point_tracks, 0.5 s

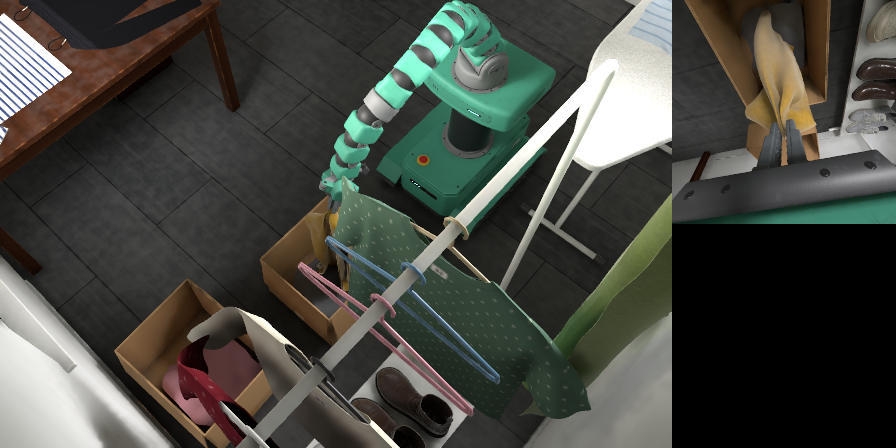R -9 -50 2017, -20 67 72, 73 59 -35, 8. Camera 2321, -3 -47 -88
0: (340.1, 178.9, 1.931)
1: (328.8, 204.1, 2.022)
2: (335.5, 209.5, 2.012)

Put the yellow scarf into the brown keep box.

0: (335.3, 204.8, 2.024)
1: (325.0, 228.1, 2.114)
2: (330.7, 232.7, 2.106)
